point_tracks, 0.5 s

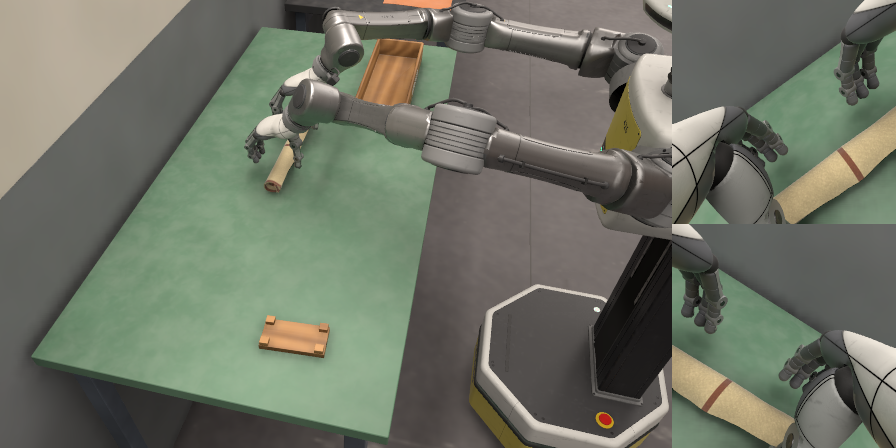R -98 -254 1432, -4 77 64, -97 -18 15, 75, tips 11 6 134, 25 96 135, 7 97 135, -11 97 131. L -133 -158 1339, 2 63 78, 93 26 -24, 82, tips 11 -2 134, 24 -100 135, 7 -101 136, -11 -98 131. Base. Camera 894, 0 -70 -71
0: (295.8, 76.8, 1.355)
1: (314.1, 124.4, 1.425)
2: (277.7, 118.6, 1.439)
3: (0.011, 0.006, 0.134)
4: (0.025, 0.096, 0.135)
5: (0.007, 0.097, 0.135)
6: (-0.011, 0.097, 0.131)
10: (272.7, 115.6, 1.245)
11: (298.3, 160.6, 1.326)
12: (258.5, 150.2, 1.351)
13: (0.011, -0.002, 0.134)
14: (0.024, -0.100, 0.135)
15: (0.007, -0.101, 0.136)
16: (-0.011, -0.098, 0.131)
base: (0.000, 0.000, 0.000)

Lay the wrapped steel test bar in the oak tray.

0: (296.3, 87.2, 1.375)
1: (311.7, 133.2, 1.446)
2: (281.0, 128.2, 1.458)
3: (0.013, 0.012, 0.134)
4: (0.025, 0.090, 0.135)
5: (0.007, 0.089, 0.135)
6: (-0.011, 0.090, 0.131)
10: (273.9, 126.2, 1.265)
11: (295.8, 168.8, 1.348)
12: (263.0, 160.4, 1.368)
13: (0.012, -0.010, 0.134)
14: (0.025, -0.090, 0.135)
15: (0.007, -0.092, 0.136)
16: (-0.011, -0.089, 0.131)
